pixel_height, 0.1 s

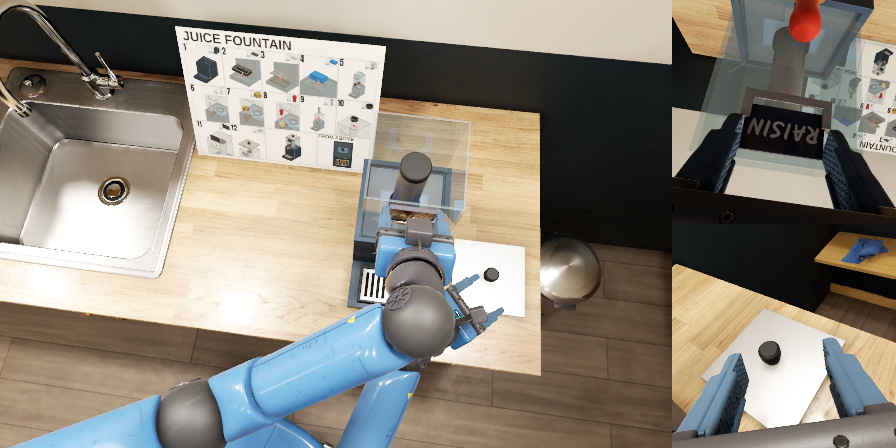R 260 875 142, 73 50 46, 53 0 -85, 64. L 97 638 216, 10 68 73, -99 0 14, 69. Base. Camera 992, -2 95 32, 100 2 0

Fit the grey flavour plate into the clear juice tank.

R482296117 L410221349500500500490 B500500500
